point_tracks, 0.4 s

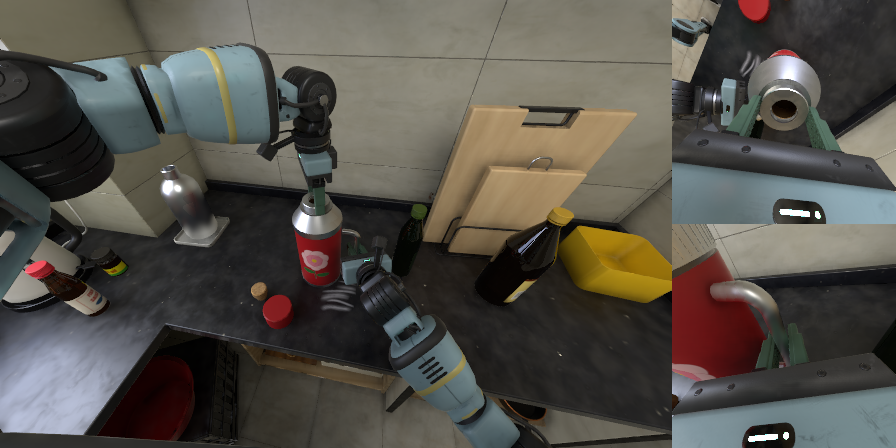R 49 62 613, -21 -40 89, 98 -15 16, 13. L -44 -54 499, 0 73 68, -28 -65 70, 63. Base. Head 3 43. Camera 571, 0 -73 -68
0: (368.0, 271.9, 0.506)
1: (347.1, 246.8, 0.611)
2: (358.8, 244.8, 0.616)
10: (311.1, 146.6, 0.417)
11: (311.3, 188.5, 0.528)
12: (319.5, 209.9, 0.470)
base: (0.000, 0.000, 0.000)
head: (0.046, 0.752)

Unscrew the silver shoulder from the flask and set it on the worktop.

0: (368.1, 271.8, 0.506)
1: (349.4, 246.5, 0.612)
2: (356.6, 245.3, 0.615)
10: (310.1, 146.5, 0.418)
11: (310.7, 186.8, 0.533)
12: (318.7, 211.6, 0.466)
head: (0.044, 0.751)
